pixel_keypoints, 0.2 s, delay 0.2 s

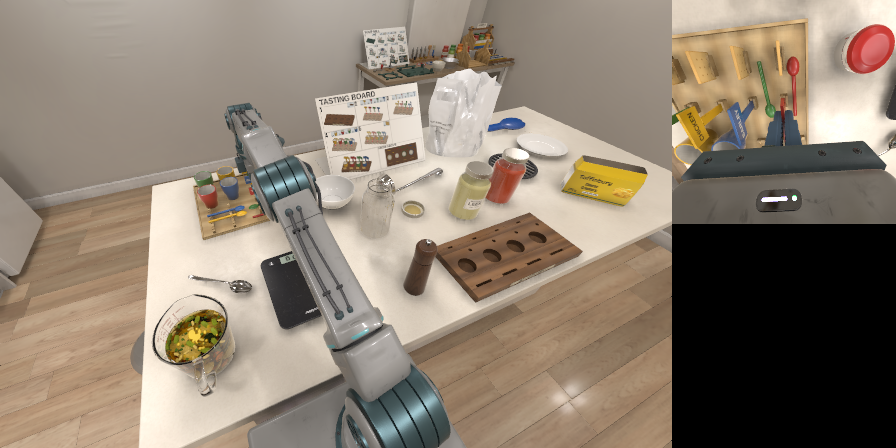R -242 -111 897, 0 72 70, 41 63 -65, 3. Base. Head -24 44. Camera 642, 0 -72 -69

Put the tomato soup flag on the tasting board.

R414393496421441493422446500 B500500500
